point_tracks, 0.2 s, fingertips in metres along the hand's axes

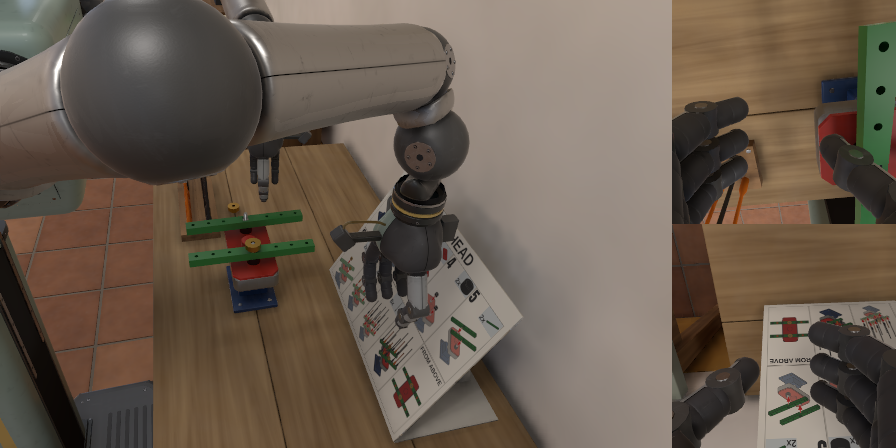R 78 103 647, -9 80 60, -30 -59 75, 34, tips 0 -26 145, 23 25 147, 0 26 147, -23 25 147. L -155 -83 1060, -8 81 59, 9 59 -80, 48, tips 0 34 145, 23 -32 146, 0 -32 146, -23 -32 147. Base. Camera 746, 8 -80 -59
0: (410.6, 229.2, 0.576)
1: (402.7, 316.4, 0.627)
2: (386.8, 287.2, 0.668)
3 thumb: (0.000, -0.026, 0.145)
4 index: (0.023, 0.025, 0.147)
5 middle: (0.000, 0.026, 0.147)
6 ring: (-0.023, 0.025, 0.147)
10: (262.7, 133.5, 0.990)
11: (262.8, 192.8, 1.033)
12: (263.5, 176.1, 1.087)
13 thumb: (0.000, 0.034, 0.145)
14 index: (0.023, -0.032, 0.146)
15 middle: (0.000, -0.032, 0.146)
16 ring: (-0.023, -0.032, 0.147)
base: (0.000, 0.000, 0.000)

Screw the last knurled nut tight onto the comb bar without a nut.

0: (410.4, 228.9, 0.576)
1: (402.7, 316.3, 0.627)
2: (386.8, 287.1, 0.667)
4 index: (0.023, 0.026, 0.147)
6 ring: (-0.023, 0.024, 0.147)
10: (257.0, 132.5, 1.039)
11: (256.1, 189.2, 1.082)
12: (259.2, 173.5, 1.136)
